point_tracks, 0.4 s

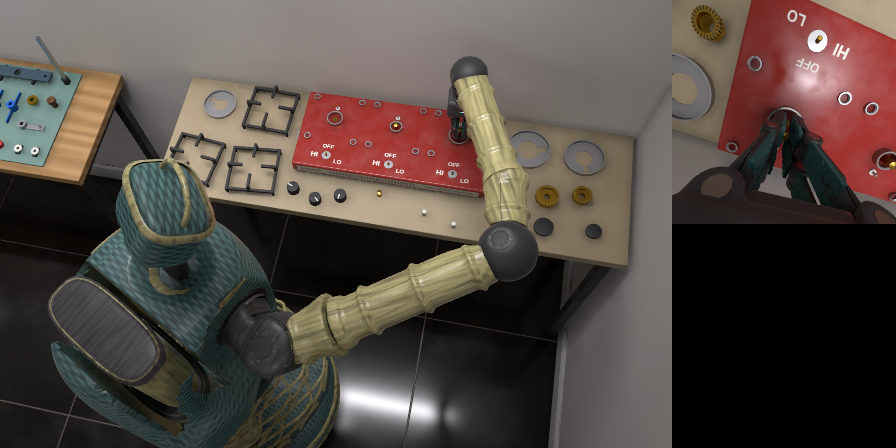R 327 -252 1807, 8 41 91, -99 -11 13, 8. Base. Camera 2482, -8 -41 -91
0: (463.6, 101.1, 1.698)
1: (464.7, 127.4, 1.805)
2: (454.0, 126.5, 1.809)
base: (0.000, 0.000, 0.000)

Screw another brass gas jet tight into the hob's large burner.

0: (462.9, 102.5, 1.701)
1: (463.8, 128.8, 1.809)
2: (453.8, 127.9, 1.812)
